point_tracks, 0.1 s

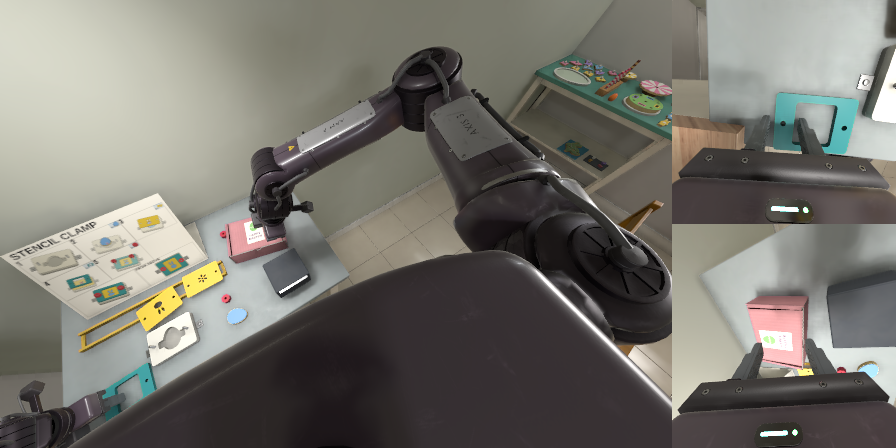R -195 7 655, -31 25 92, 31 94 -15, 60. L -566 453 557, -8 40 91, 81 -50 30, 39. Base. Camera 727, 0 -51 -86
0: (270.2, 213.6, 0.545)
1: (264.8, 212.6, 0.661)
2: (272.0, 238.4, 0.649)
10: (56.8, 425.5, 0.448)
11: (120.5, 396.5, 0.566)
12: (93.9, 414.2, 0.549)
base: (0.000, 0.000, 0.000)

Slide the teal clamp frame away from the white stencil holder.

0: (270.4, 213.6, 0.544)
1: (264.9, 212.6, 0.661)
2: (272.1, 238.5, 0.648)
10: (57.3, 425.5, 0.449)
11: (120.3, 396.8, 0.567)
12: (94.4, 414.0, 0.549)
